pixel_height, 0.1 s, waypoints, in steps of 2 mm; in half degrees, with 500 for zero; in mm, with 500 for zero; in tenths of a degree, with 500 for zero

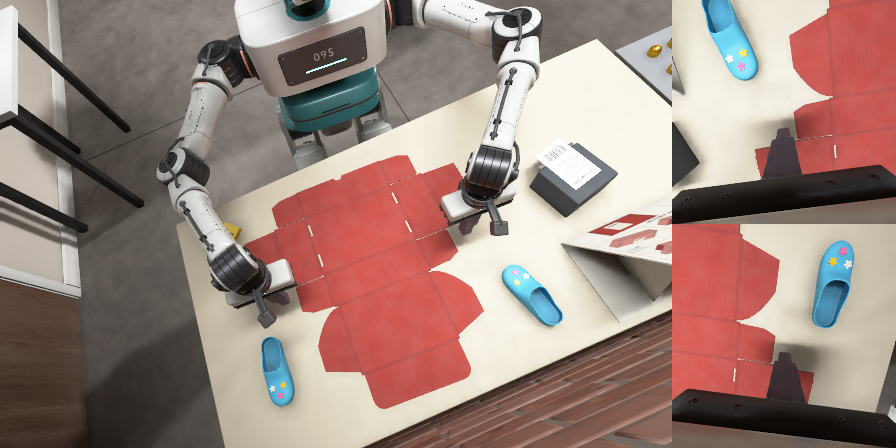R -258 801 174, 1 100 1, -94 1 -33, 0. L 161 803 320, 0 100 0, -95 0 -33, 0. Base. Camera 1673, -15 91 40, 99 17 0

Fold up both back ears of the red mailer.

R290301413499500502500 L459235414500500500501 B500500500
